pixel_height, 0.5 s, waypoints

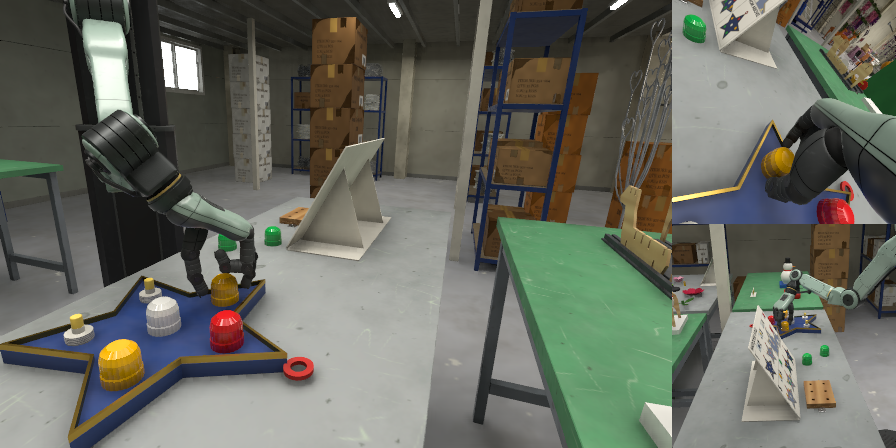R -180 274 566, 0 100 -1, 90 0 44, 32, tips 19 20 149, 19 92 150, 8 52 89, -13 48 79. Base. Camera 330, 1 28 96, 100 -3 0

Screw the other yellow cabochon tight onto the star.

R224281057501433501489t500508500i500491500m500501500r500500500 B499500499
